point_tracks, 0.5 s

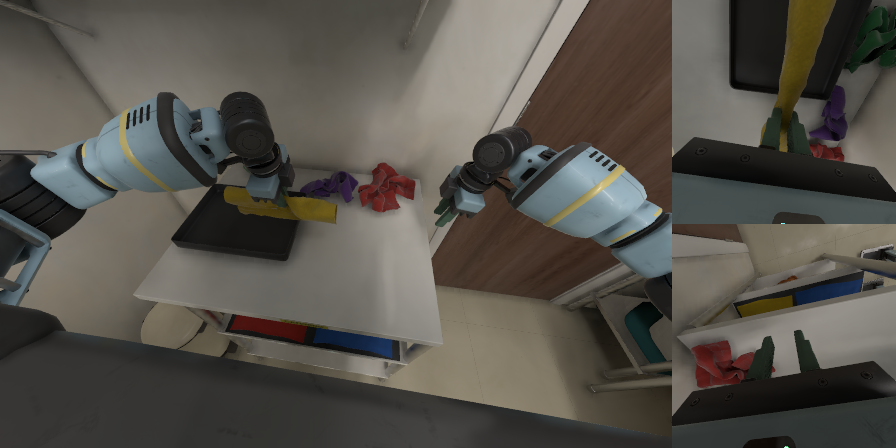R 269 -20 577, -15 55 82, -17 80 -57, 29. L -126 -58 526, 4 43 90, 15 -89 42, 10. Base. Head 8 50. Camera 517, 0 -65 -76
0: (469.2, 182.7, 0.479)
1: (438.5, 208.0, 0.591)
2: (440.4, 223.0, 0.563)
10: (265.1, 164.1, 0.418)
11: (283.0, 192.9, 0.532)
12: (279.8, 203.8, 0.520)
base: (0.000, 0.000, 0.000)
head: (0.146, 0.867)

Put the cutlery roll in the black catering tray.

0: (469.2, 182.7, 0.478)
1: (438.4, 208.0, 0.591)
2: (440.3, 223.0, 0.563)
10: (222.4, 158.6, 0.429)
11: (248.8, 188.2, 0.544)
12: (245.0, 198.1, 0.532)
